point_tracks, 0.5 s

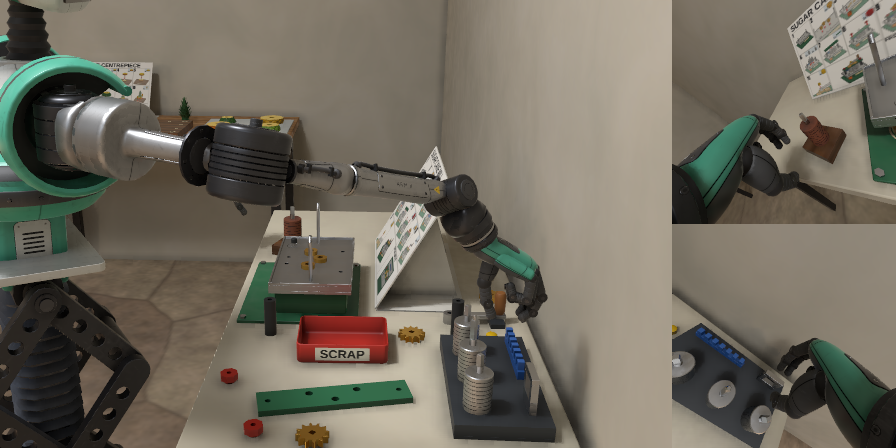R 269 137 1168, -1 94 34, 100 0 2, 32, tips 15 23 124, 23 70 125, 6 70 125, -10 40 66, -21 39 59. L -208 -48 1877, 26 86 45, -82 44 -38, 43, tips 15 -17 125, 24 -76 125, 7 -76 125, -10 -40 66, -21 -39 60. Base. Camera 692, 0 -95 -33
0: (512.8, 238.9, 1.128)
1: (489.3, 310.1, 1.168)
2: (522.4, 310.1, 1.169)
3: (0.015, 0.023, 0.124)
4: (0.023, 0.070, 0.125)
5: (0.006, 0.070, 0.125)
6: (-0.010, 0.040, 0.066)
7: (-0.021, 0.039, 0.059)
10: (237.8, 161.5, 1.824)
11: (241.8, 209.4, 1.865)
12: (263.4, 198.7, 1.889)
13: (0.015, -0.017, 0.125)
14: (0.024, -0.076, 0.125)
15: (0.007, -0.076, 0.125)
16: (-0.010, -0.040, 0.066)
17: (-0.021, -0.039, 0.060)
base: (0.000, 0.000, 0.000)

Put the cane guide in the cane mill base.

0: (543.3, 282.5, 1.117)
1: (519.0, 352.2, 1.159)
2: (553.0, 353.6, 1.156)
10: (237.8, 161.5, 1.824)
11: (241.8, 209.5, 1.865)
12: (263.4, 198.7, 1.889)
16: (-0.010, -0.040, 0.067)
